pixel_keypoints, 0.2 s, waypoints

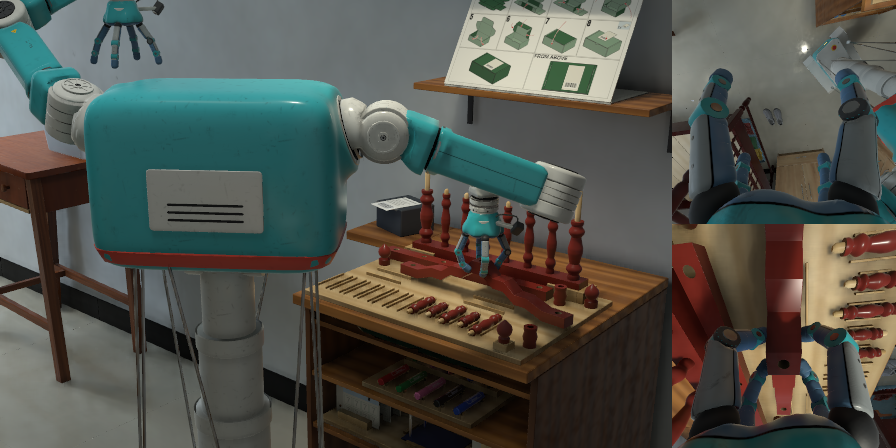R 309 92 1913, 1 96 29, -100 0 4, 42, tips 0 -28 122, 28 0 122, 0 27 122, -28 0 122. L -462 -362 1986, 1 96 29, 99 2 -11, 126, tips 0 73 123, 73 0 123, 0 -73 123, -73 0 123. Base. Camera 746, -1 -95 -30

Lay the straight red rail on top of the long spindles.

R646486500654567501632567500t500522489i467500482m500468483r532500482 L287170500 B500500500
